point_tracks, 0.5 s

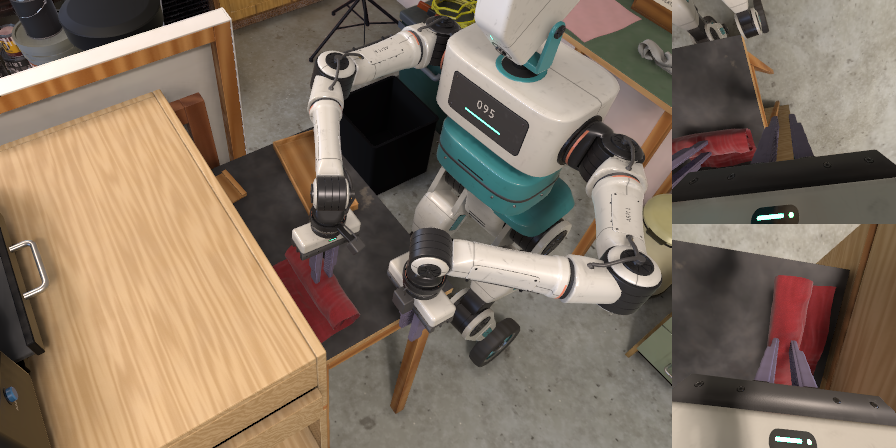R -30 106 1166, -8 62 78, -86 34 -37, 20. L 140 195 1021, 0 59 81, 50 70 -51, 20. Base. Camera 1064, 1 -59 -81
0: (324.5, 239.0, 1.072)
1: (328.9, 269.0, 1.173)
2: (312.7, 276.0, 1.158)
10: (417.6, 296.0, 0.924)
11: (415.5, 335.2, 1.011)
12: (403.5, 318.3, 1.031)
base: (0.000, 0.000, 0.000)

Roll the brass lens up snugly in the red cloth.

0: (311.7, 243.8, 1.060)
1: (317.0, 273.8, 1.161)
2: (300.5, 280.8, 1.146)
10: (417.5, 296.1, 0.924)
11: (415.4, 335.2, 1.011)
12: (403.4, 318.4, 1.031)
